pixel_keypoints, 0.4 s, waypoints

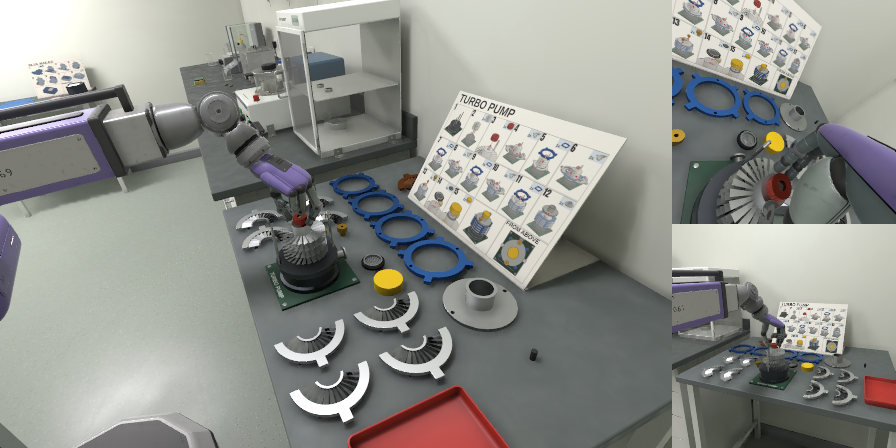R -71 -16 713, 9 84 54, 95 9 -29, 31, tips 15 24 122, 24 71 123, 6 71 123, -9 31 77, -18 32 67. Base. Camera 516, -11 -84 -54

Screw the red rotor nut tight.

R452401497453493474473480523t500500500m500499500r500500500l499500504 B500500500
